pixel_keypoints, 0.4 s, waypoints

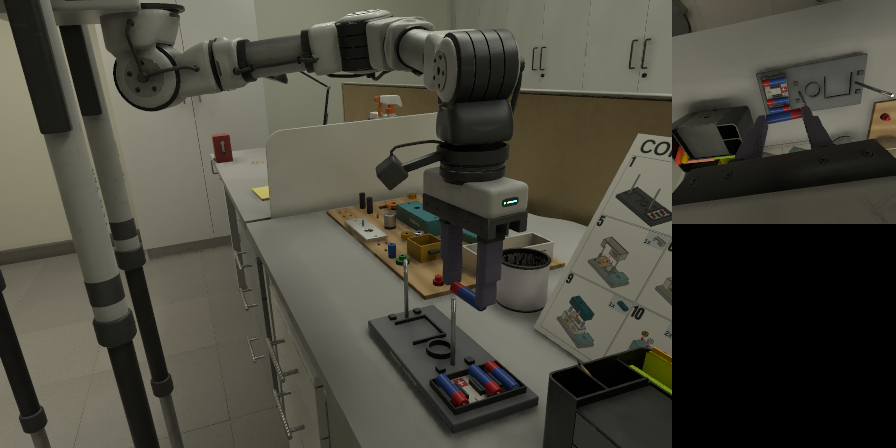R 144 65 511, 6 94 33, -38 -28 88, 48. Base. Camera 382, -7 -94 -32

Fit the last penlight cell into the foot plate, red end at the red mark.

R636532513650705515617660508 B500500500
